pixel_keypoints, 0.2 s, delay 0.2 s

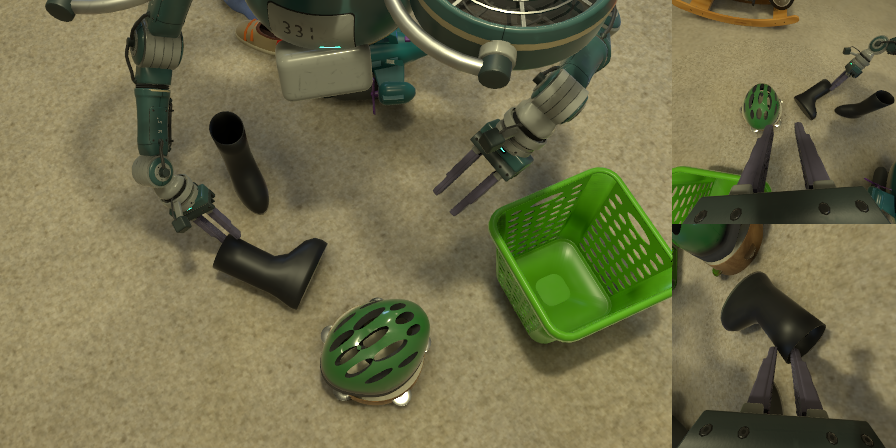R -219 24 1366, 50 53 69, -86 39 32, 20. L 177 -40 1033, -53 57 63, -60 -78 19, 30. Camera 1344, -5 -40 -92

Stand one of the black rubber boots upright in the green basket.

R354468481399505487386516484 L665386500
